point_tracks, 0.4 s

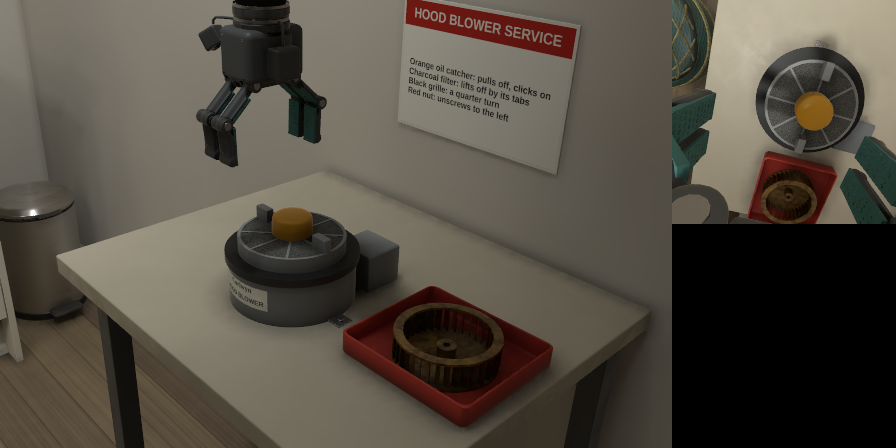R -86 -91 895, -2 90 44, 74 -28 61, 112. Camera 532, 2 -90 -44
0: (261.2, 48.2, 0.842)
1: (217.9, 160.6, 0.855)
2: (305.5, 136.1, 0.936)

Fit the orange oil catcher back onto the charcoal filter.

0: (259.9, 47.4, 0.843)
1: (216.6, 159.6, 0.856)
2: (304.3, 135.4, 0.936)
